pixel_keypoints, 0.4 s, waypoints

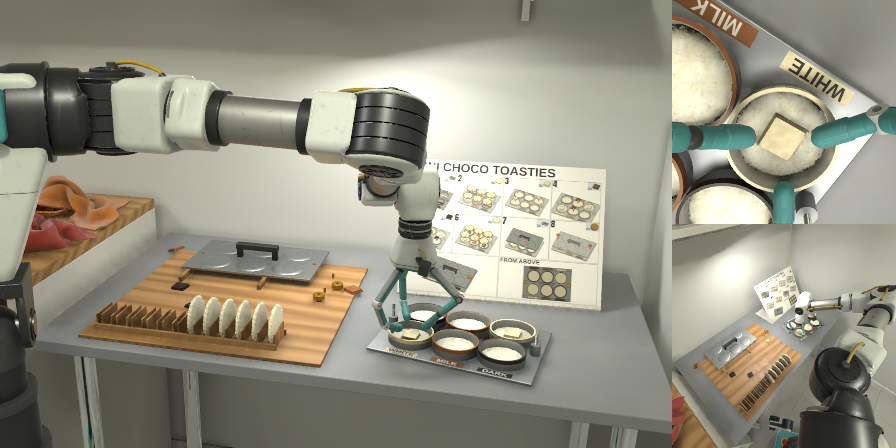R 138 210 1389, -1 95 32, -92 -13 36, 43, tips 0 -28 167, 24 14 167, -24 14 168. Base. Camera 1421, 1 -95 -32

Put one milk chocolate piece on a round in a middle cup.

R562539525572635516547617533t500499500i501501500m499501500 B500500500
